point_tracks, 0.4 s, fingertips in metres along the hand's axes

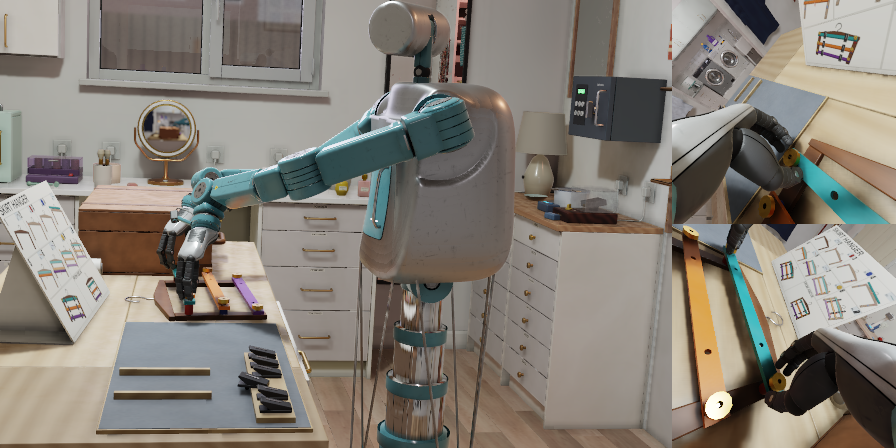R -393 96 2305, -6 99 15, -61 9 -78, 34, tips 15 22 124, 24 72 125, 6 72 126. L -316 145 1999, -5 99 15, 12 -14 98, 34, tips 15 -23 124, 24 -71 125, 6 -72 125. Base. Camera 530, 5 -99 -15
0: (178.6, 213.8, 2.286)
1: (185.2, 260.2, 2.326)
2: (168.9, 262.8, 2.283)
3 thumb: (0.015, 0.022, 0.124)
4 index: (0.024, 0.072, 0.125)
5 middle: (0.006, 0.072, 0.126)
10: (190.0, 235.5, 1.981)
11: (191.8, 287.7, 2.026)
12: (184.9, 293.1, 1.973)
13 thumb: (0.015, -0.023, 0.124)
14 index: (0.024, -0.071, 0.125)
15 middle: (0.006, -0.072, 0.125)
base: (0.000, 0.000, 0.000)

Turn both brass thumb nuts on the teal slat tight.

0: (178.5, 213.7, 2.287)
1: (183.0, 260.4, 2.321)
2: (171.1, 262.4, 2.290)
3 thumb: (0.015, 0.028, 0.124)
4 index: (0.024, 0.066, 0.125)
5 middle: (0.006, 0.066, 0.125)
10: (190.1, 235.7, 1.982)
11: (191.0, 288.6, 2.019)
12: (185.9, 292.4, 1.981)
13 thumb: (0.015, -0.029, 0.124)
14 index: (0.024, -0.064, 0.125)
15 middle: (0.006, -0.066, 0.125)
